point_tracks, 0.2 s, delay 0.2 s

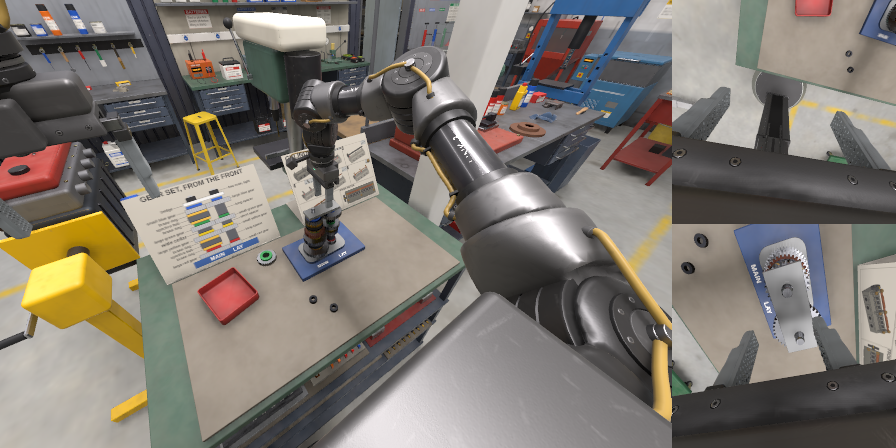R -39 -81 753, 0 74 67, -51 -58 63, 60. L -277 -23 274, 0 73 68, 82 -39 42, 110. Base. Head -35 43. Camera 724, 0 -73 -68
0: (321.0, 161.5, 0.672)
1: (328.8, 203.6, 0.727)
2: (316.4, 190.4, 0.778)
10: (-16.7, 82.7, 0.192)
11: (153.7, 184.1, 0.301)
12: (8.3, 225.6, 0.246)
base: (0.000, 0.000, 0.000)
head: (-0.610, 0.749)

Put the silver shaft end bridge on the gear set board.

0: (319.3, 174.8, 0.711)
1: (327.3, 213.4, 0.769)
2: (314.6, 200.4, 0.817)
10: (-17.5, 82.1, 0.190)
11: (154.2, 184.1, 0.300)
12: (8.0, 225.9, 0.245)
